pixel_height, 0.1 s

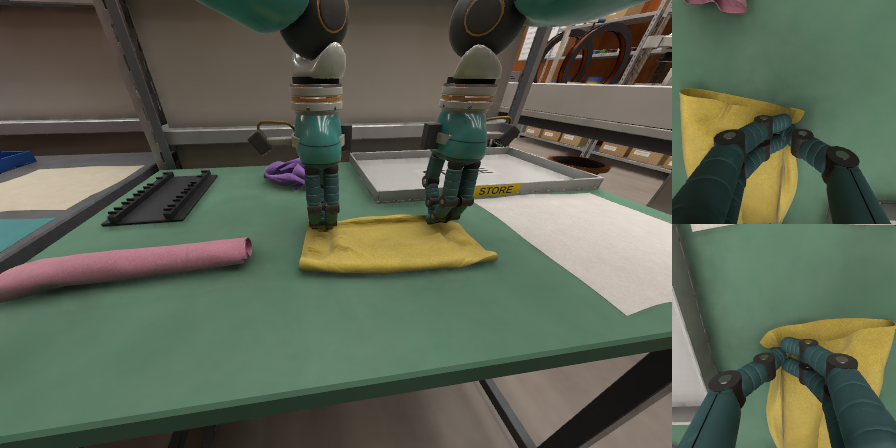R 160 182 333, 0 100 0, 16 0 -99, 0, tips 0 -6 147, 12 5 147, -12 5 148. L -22 182 313, 1 100 0, -15 0 99, 0, tips 0 5 146, 12 -1 146, -12 -3 147. Base. Head -9 31. Camera 201, 0 52 85, 100 0 0

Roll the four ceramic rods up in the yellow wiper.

R438206028503501499500t500514493i500490495m500489495 L320213028502500501500t500488494i500507497m500509496 B500500500
